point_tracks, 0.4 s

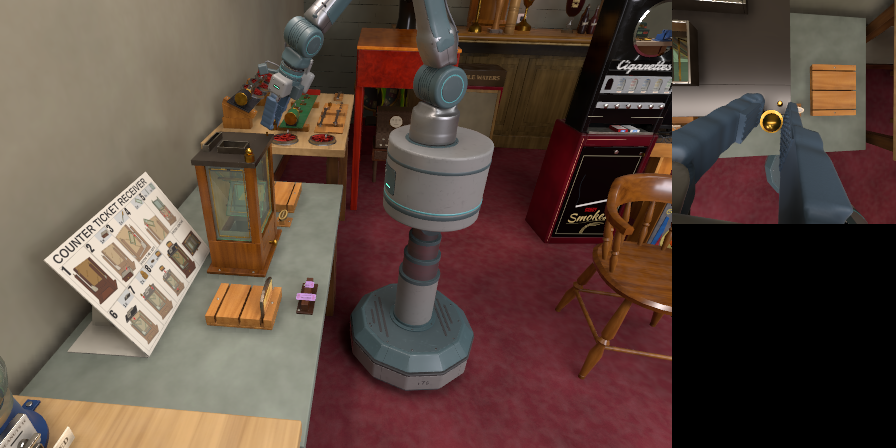R -181 -291 1148, -41 70 59, 36 -47 81, 23. Base. Camera 743, 2 -85 -52
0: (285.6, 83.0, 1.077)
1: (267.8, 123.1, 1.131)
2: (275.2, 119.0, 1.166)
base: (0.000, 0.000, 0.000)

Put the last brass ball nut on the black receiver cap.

0: (279.0, 85.4, 1.094)
1: (263.9, 123.7, 1.157)
2: (267.3, 121.8, 1.173)
